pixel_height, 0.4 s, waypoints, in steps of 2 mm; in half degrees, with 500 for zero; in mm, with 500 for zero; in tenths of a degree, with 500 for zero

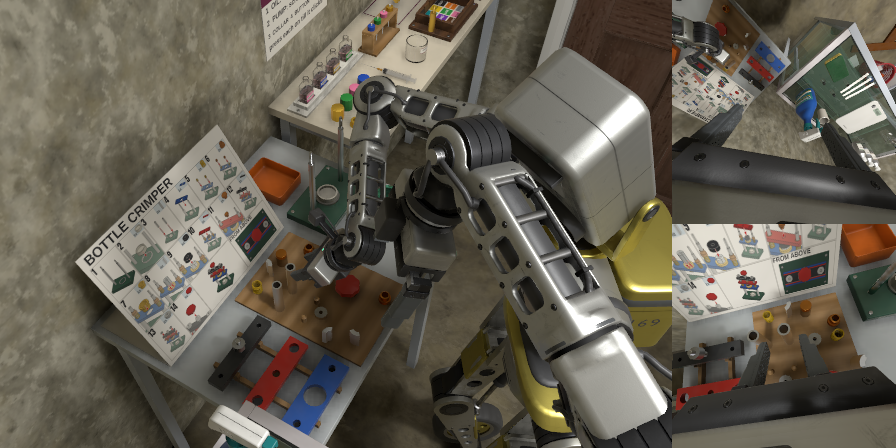R -68 1045 737, -56 76 32, 50 0 86, 42. L 59 603 415, -29 96 0, 3 1 -100, 110. Base. Camera 1953, 0 78 63, 100 0 0

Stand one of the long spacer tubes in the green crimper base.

R291270434500499500495 L387273674 B500500500
